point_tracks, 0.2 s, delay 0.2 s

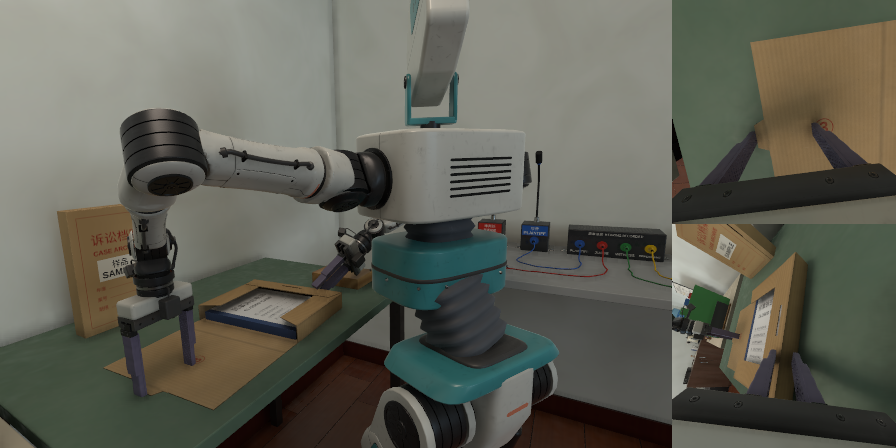R -49 188 1086, -66 65 -38, 30 69 66, 29. L -330 289 723, 4 98 17, 46 -17 87, 101. Base. Camera 407, -3 -99 -17
0: (345.1, 259.2, 1.131)
1: (315.5, 282.4, 1.069)
2: (321.1, 292.1, 1.102)
10: (158.0, 313.5, 0.703)
11: (190.1, 356.6, 0.776)
12: (136.7, 388.9, 0.671)
base: (0.000, 0.000, 0.000)

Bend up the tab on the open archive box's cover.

0: (345.1, 260.8, 1.132)
1: (316.1, 284.9, 1.072)
2: (321.7, 294.1, 1.104)
10: (162.0, 315.0, 0.710)
11: (190.2, 361.0, 0.776)
12: (139.6, 389.1, 0.675)
